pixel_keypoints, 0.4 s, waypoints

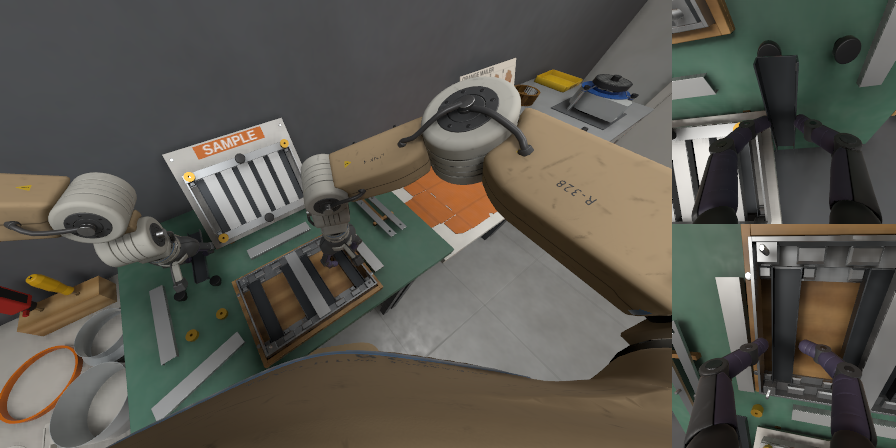R 18 92 616, 12 52 85, -83 52 -19, 35, tips 0 -27 146, 0 25 147. L -360 84 576, -18 24 95, -89 37 -26, 25, tips 0 19 145, 0 -22 146. Base. Camera 598, 0 -59 -81

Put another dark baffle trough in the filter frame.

R521491490531521489510536488t500499500i500502500 L372547433389555457402552443t500474488i500538480 B500500500
